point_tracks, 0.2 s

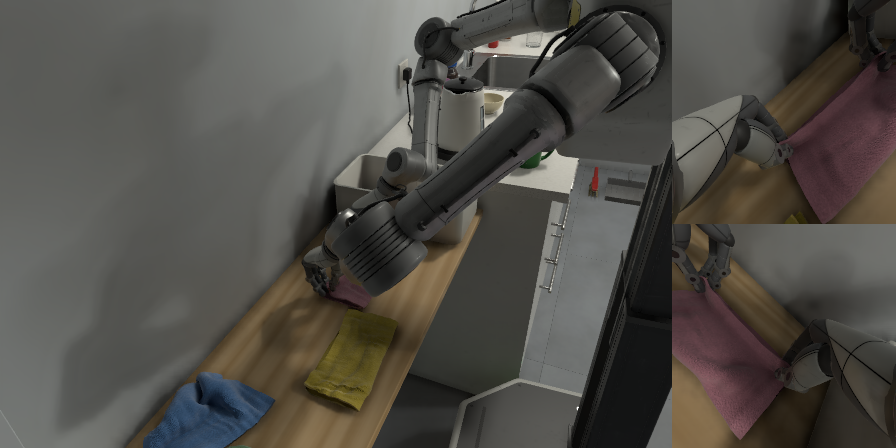R 85 45 1383, 12 89 45, -98 3 20, 0, tips 18 48 132, 18 62 136, 6 58 134, -11 54 132. L -13 148 1233, 16 82 55, 75 25 -61, 0, tips 18 -47 132, 19 -61 136, 6 -56 134, -11 -53 131. Camera 818, -6 -84 -54
0: (362.5, 198.9, 1.330)
1: (370.5, 239.7, 1.381)
2: (363.0, 239.8, 1.385)
3: (0.018, 0.048, 0.132)
4: (0.018, 0.062, 0.136)
5: (0.006, 0.058, 0.134)
6: (-0.011, 0.054, 0.132)
10: (320.4, 245.0, 1.168)
11: (332.6, 286.6, 1.227)
12: (326.3, 283.9, 1.240)
13: (0.018, -0.047, 0.132)
14: (0.019, -0.061, 0.136)
15: (0.006, -0.056, 0.134)
16: (-0.011, -0.053, 0.131)

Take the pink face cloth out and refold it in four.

0: (362.5, 198.9, 1.329)
1: (370.4, 239.7, 1.381)
2: (363.0, 239.8, 1.385)
3: (0.020, 0.070, 0.121)
4: (0.021, 0.043, 0.128)
5: (0.006, 0.053, 0.131)
6: (-0.011, 0.056, 0.132)
10: (320.4, 244.9, 1.167)
11: (332.6, 286.6, 1.227)
12: (326.3, 283.8, 1.239)
13: (0.020, -0.069, 0.121)
14: (0.022, -0.042, 0.128)
15: (0.006, -0.051, 0.131)
16: (-0.011, -0.055, 0.131)
